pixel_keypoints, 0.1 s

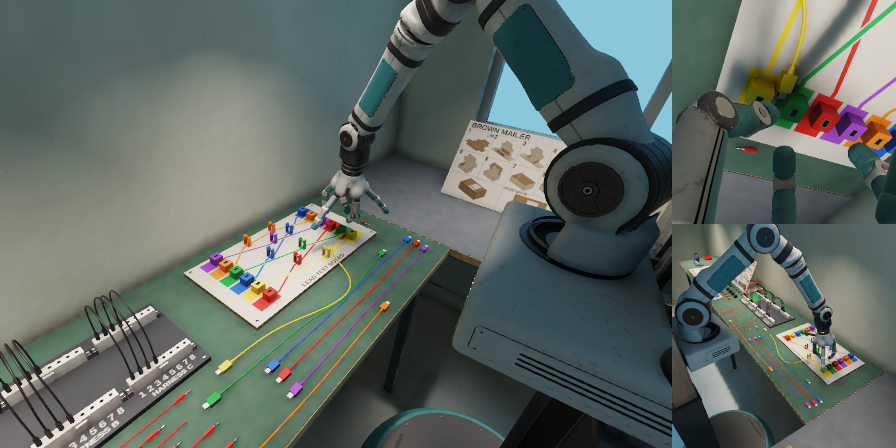R 29 -29 998, -9 75 66, -40 -63 67, 53, tips 0 -20 147, 112 -36 129, 36 50 148, -12 17 147, -112 -36 129. Base. Camera 1367, 7 -84 -54

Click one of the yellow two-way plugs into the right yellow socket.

R514429512515491511501474499t500500500i500500500m497496499r500500499l500500500
